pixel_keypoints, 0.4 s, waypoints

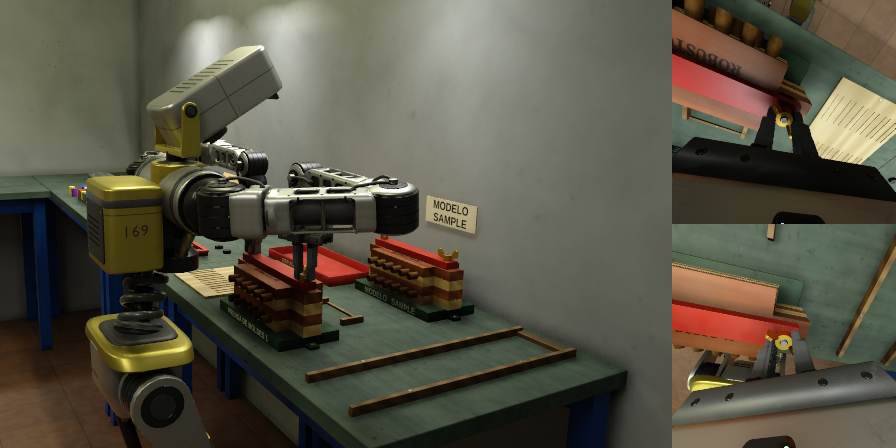R -67 106 1433, -3 98 20, 83 13 -54, 22. L -205 59 1653, -3 98 20, -68 -16 71, 22. Base. Camera 1400, 3 -98 -19

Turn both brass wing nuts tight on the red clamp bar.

R469490500464569503472575498 L417463500415532501417537500
